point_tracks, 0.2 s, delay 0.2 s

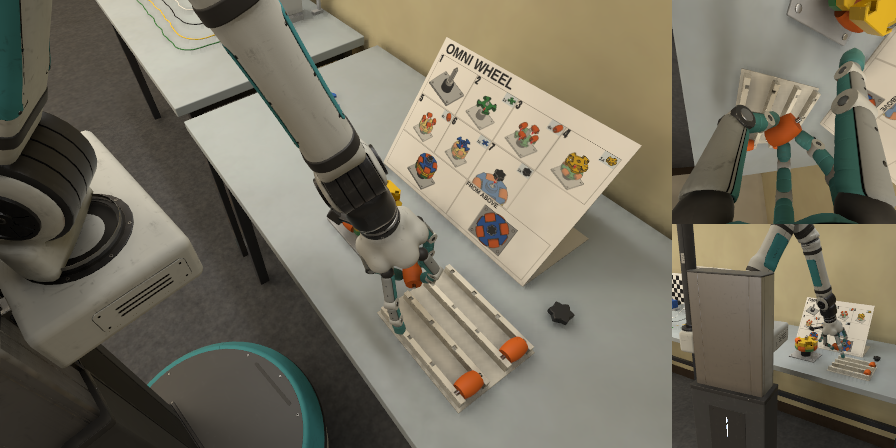R 121 75 690, 42 52 75, 91 -24 -34, 29, tips 0 -22 147, 95 -31 143, 13 18 147, -14 19 146, -90 -29 145. Base. Camera 711, -5 -63 -77
0: (386.1, 232.0, 0.600)
1: (395.9, 272.8, 0.698)
2: (425.7, 266.5, 0.682)
3: (0.000, -0.022, 0.147)
4: (0.095, -0.031, 0.143)
5: (0.013, 0.018, 0.147)
6: (-0.014, 0.019, 0.146)
7: (-0.090, -0.029, 0.145)
base: (0.000, 0.000, 0.000)

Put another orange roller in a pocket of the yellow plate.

0: (380.8, 225.8, 0.601)
1: (394.3, 261.5, 0.702)
2: (413.8, 253.4, 0.695)
3: (0.000, -0.013, 0.142)
4: (0.099, -0.032, 0.140)
5: (0.010, 0.011, 0.143)
6: (-0.010, 0.013, 0.143)
